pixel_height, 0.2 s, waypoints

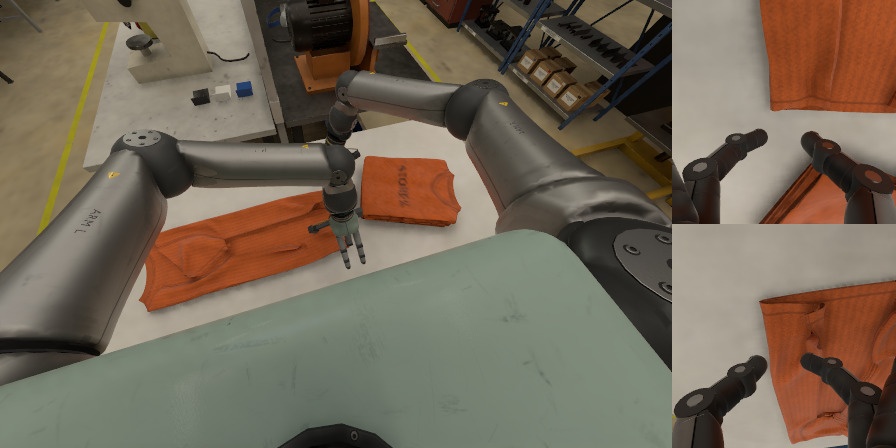R -44 637 490, -28 95 -16, 29 -7 -95, 30, tips 0 -24 145, 23 101 131, 0 23 147, -23 100 131. L 28 638 283, 8 99 6, -29 -3 96, 29, tips 0 25 145, 23 -103 129, 0 -22 146, -23 -103 129. Base. Camera 740, 0 90 44, 100 0 0

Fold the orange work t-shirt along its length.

R323178102500500500501t500500500i500503497m500500500r500503497 L344232101500500500499t500500500i500500500m500500500r500500500 B500501500
